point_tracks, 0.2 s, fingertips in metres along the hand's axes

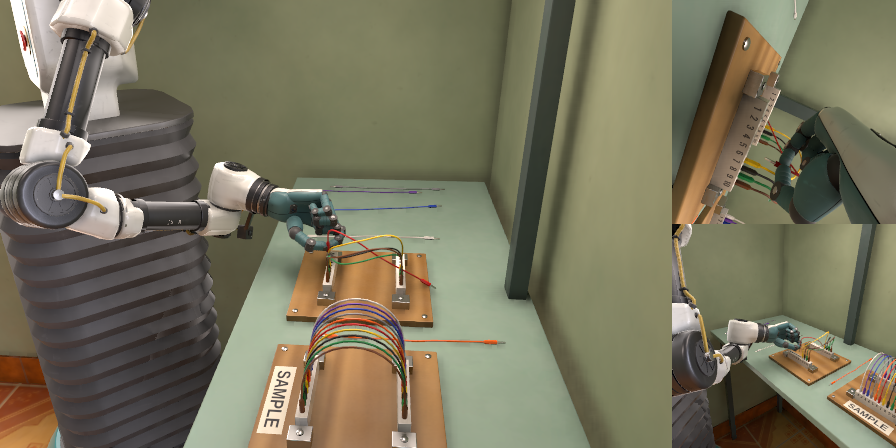R -8 40 937, 47 63 -62, 88 -22 43, 0, tips 18 38 106, 19 52 108, 7 45 62, -10 44 55, -22 42 50. Base. Camera 513, -1 -90 -44
0: (299.7, 203.2, 1.011)
1: (325.0, 248.6, 0.932)
2: (335.5, 245.7, 0.941)
3 thumb: (0.018, 0.038, 0.106)
4 index: (0.019, 0.052, 0.108)
5 middle: (0.007, 0.045, 0.062)
6 ring: (-0.010, 0.044, 0.055)
7 little: (-0.022, 0.042, 0.050)
base: (0.000, 0.000, 0.000)

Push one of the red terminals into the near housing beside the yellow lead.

0: (301.8, 211.7, 1.013)
1: (327.6, 257.1, 0.935)
2: (338.0, 254.2, 0.943)
3 thumb: (0.019, 0.049, 0.100)
4 index: (0.022, 0.041, 0.100)
5 middle: (0.007, 0.045, 0.061)
6 ring: (-0.010, 0.044, 0.054)
